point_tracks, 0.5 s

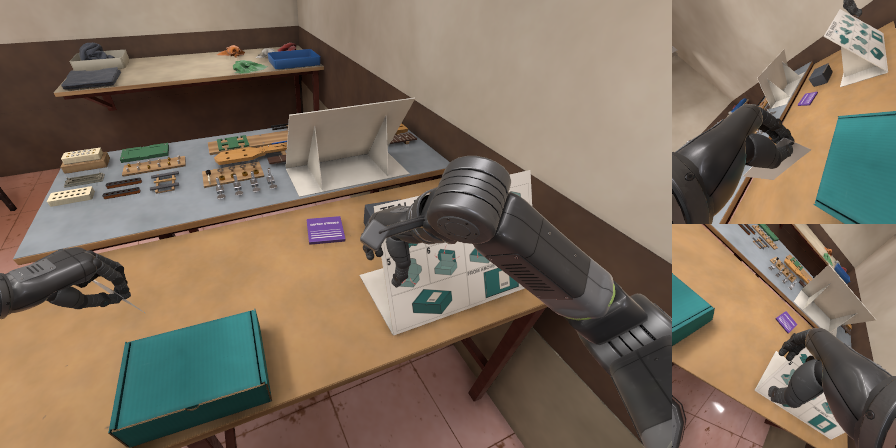R 81 67 532, 0 76 65, -43 -58 69, 52, tips 15 13 124, 24 80 125, 6 80 125, -10 40 66, -21 39 59. L -358 115 528, 20 50 84, -49 79 -35, 0, tips 16 -43 123, 24 -53 125, 6 -52 125, -10 -43 56, -22 -42 50. Base. Head -10 40. Camera 1453, 0 -76 -65
0: (392.4, 205.8, 0.455)
1: (396.4, 279.3, 0.508)
2: (373.3, 250.0, 0.557)
3: (0.015, 0.013, 0.124)
4: (0.024, 0.080, 0.125)
5: (0.006, 0.080, 0.125)
6: (-0.010, 0.040, 0.066)
7: (-0.021, 0.039, 0.059)
10: (45.6, 265.1, 0.427)
11: (110.9, 299.0, 0.525)
12: (120.0, 288.4, 0.532)
13: (0.016, -0.043, 0.123)
14: (0.024, -0.053, 0.125)
15: (0.006, -0.052, 0.125)
16: (-0.010, -0.043, 0.056)
17: (-0.022, -0.042, 0.050)
base: (0.000, 0.000, 0.000)
head: (-0.170, 0.696)

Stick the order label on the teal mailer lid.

0: (393.3, 205.9, 0.454)
1: (397.2, 279.5, 0.507)
2: (373.9, 250.1, 0.557)
3: (0.015, 0.013, 0.125)
7: (-0.020, 0.039, 0.059)
10: (46.1, 265.0, 0.426)
11: (111.2, 299.1, 0.524)
12: (120.4, 288.2, 0.531)
13: (0.017, -0.061, 0.116)
14: (0.021, -0.044, 0.121)
15: (0.005, -0.043, 0.120)
base: (-0.086, 0.095, 0.096)
